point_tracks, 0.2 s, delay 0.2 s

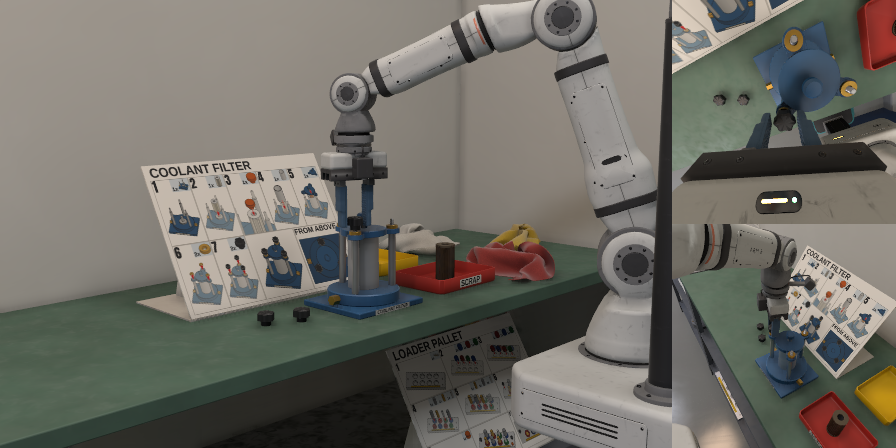R 33 -8 1516, 1 99 15, 91 -7 41, 36. Camera 401, -1 -99 -16
0: (353.0, 151.6, 1.499)
1: (339.3, 219.8, 1.505)
2: (367.7, 217.6, 1.528)

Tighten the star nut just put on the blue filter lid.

0: (353.2, 151.1, 1.499)
1: (343.3, 218.9, 1.509)
2: (364.0, 217.5, 1.524)
